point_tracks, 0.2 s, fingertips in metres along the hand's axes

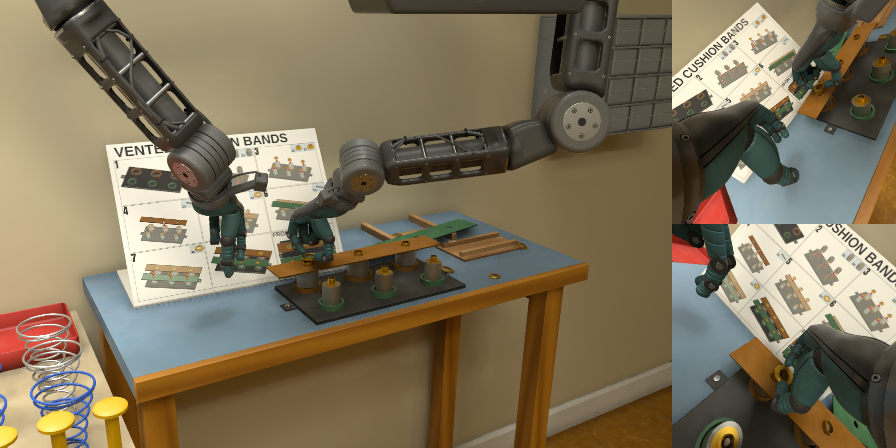R -48 65 1210, -3 94 34, -71 -26 66, 15, tips 16 24 106, 17 65 108, 6 44 70, -10 40 62. L -170 60 1072, 1 95 31, 0 31 -95, 51, tips 15 -14 125, 24 -80 125, 7 -80 125, -10 -40 66. Base. Camera 500, 0 -95 -31
0: (309.9, 196.1, 1.169)
1: (315.5, 260.8, 1.198)
2: (302.6, 255.2, 1.221)
3 thumb: (0.016, 0.024, 0.106)
4 index: (0.017, 0.065, 0.108)
5 middle: (0.006, 0.044, 0.070)
6 ring: (-0.010, 0.040, 0.062)
10: (226.8, 188.9, 1.035)
11: (227.8, 268.0, 1.039)
12: (234.4, 252.2, 1.106)
13 thumb: (0.015, -0.014, 0.125)
14 index: (0.024, -0.080, 0.125)
15 middle: (0.007, -0.080, 0.125)
16 ring: (-0.010, -0.040, 0.066)
base: (0.000, 0.000, 0.000)

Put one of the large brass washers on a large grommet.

0: (307.2, 199.5, 1.166)
1: (312.7, 264.1, 1.196)
2: (300.2, 258.6, 1.219)
3 thumb: (0.016, 0.025, 0.106)
4 index: (0.017, 0.064, 0.107)
6 ring: (-0.010, 0.040, 0.063)
10: (226.9, 188.9, 1.036)
11: (228.0, 267.9, 1.039)
12: (234.6, 252.2, 1.106)
13 thumb: (0.015, -0.013, 0.125)
16 ring: (-0.010, -0.040, 0.065)
